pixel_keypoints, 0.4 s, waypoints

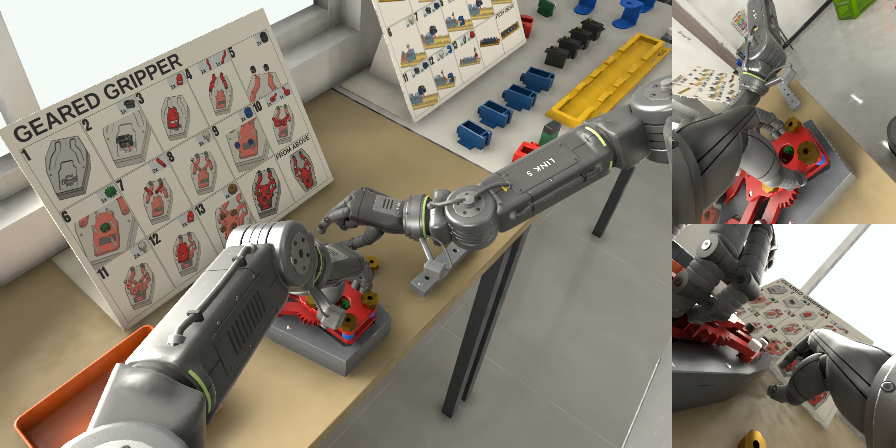R -2 19 885, -62 43 66, -74 -59 -32, 16, tips 12 20 105, 12 59 106, 5 36 62, -8 33 55, -18 33 50. L 10 102 778, 2 68 73, -65 57 -51, 54, tips 13 -5 105, 20 -72 105, 5 -72 106, -9 -36 48, -19 -35 44. Base. Camera 701, 1 -69 -72

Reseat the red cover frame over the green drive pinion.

R553462500505527499489508501t500500500i500500500m499500500r500500500l500500499 L504524498491636505518597492t501474496i499513499m500512498r500499499l501500499 B500500500
